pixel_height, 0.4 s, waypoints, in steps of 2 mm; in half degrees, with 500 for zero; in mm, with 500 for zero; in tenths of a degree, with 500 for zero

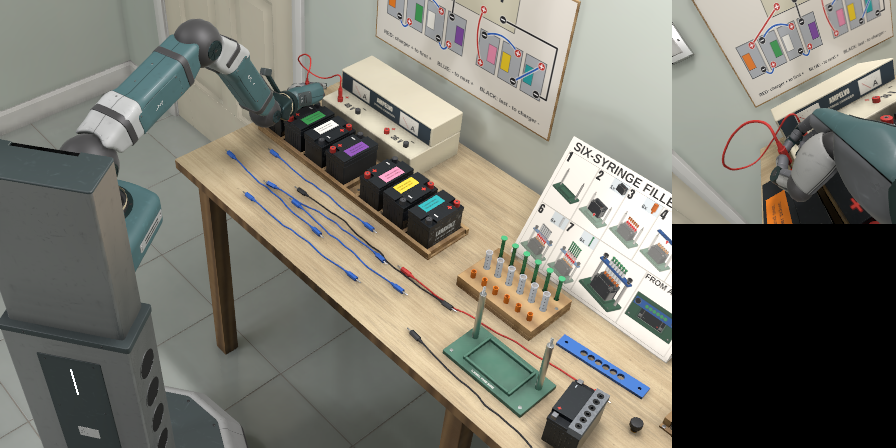R -53 1324 1942, -8 38 92, 100 -2 9, 0, tips 18 36 105, 19 57 107, 7 45 63. Base. Camera 2226, 1 68 73, 100 -2 0

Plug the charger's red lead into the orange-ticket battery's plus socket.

R306087447498499498501t502516492i504484490m500500500 B500500500
